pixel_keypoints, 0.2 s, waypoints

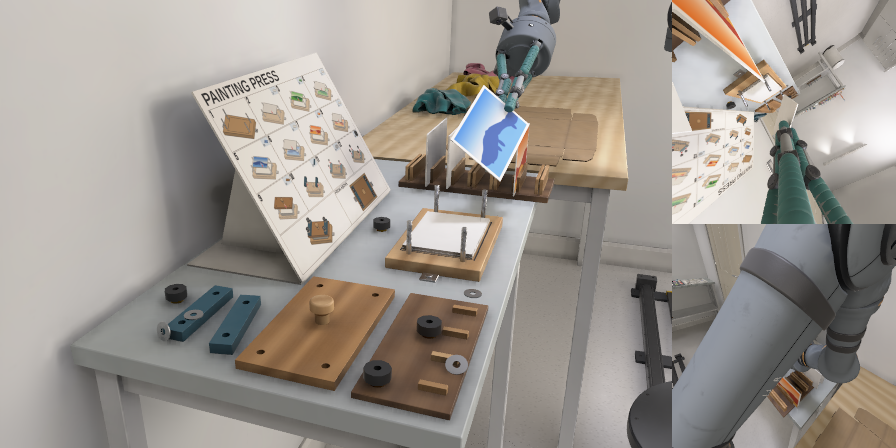R 292 -198 1094, -36 77 -53, 93 26 -25, 5. Base. Camera 416, -2 -93 -37

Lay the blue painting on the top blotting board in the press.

R663264458644341464657341462 B500500500
